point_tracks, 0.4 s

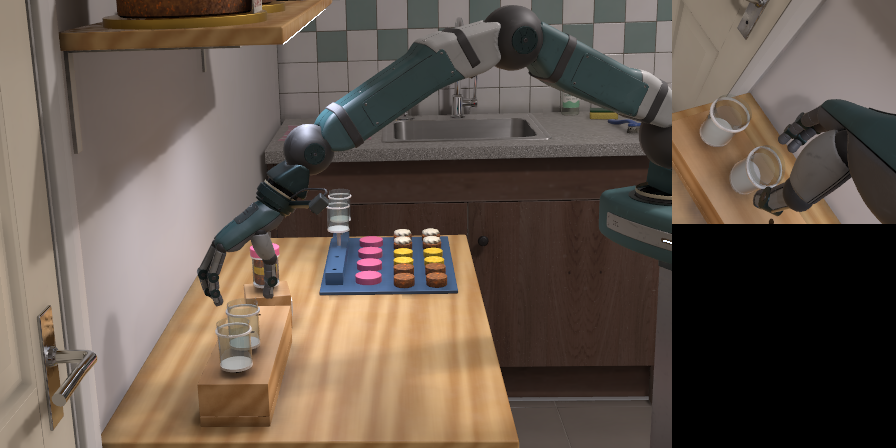R -140 103 1491, 3 96 27, -96 10 -25, 60, tips 15 9 125, 21 85 126, 4 85 125. Base. Camera 643, -3 -96 -26
0: (237.6, 214.6, 1.459)
1: (268.2, 288.8, 1.501)
2: (215.2, 294.9, 1.481)
3: (0.015, 0.009, 0.125)
4: (0.021, 0.085, 0.126)
5: (0.004, 0.085, 0.125)
base: (0.000, 0.000, 0.000)

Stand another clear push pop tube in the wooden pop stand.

0: (252.5, 188.8, 1.532)
1: (282.2, 260.9, 1.570)
2: (231.3, 265.1, 1.558)
5: (0.004, 0.084, 0.125)
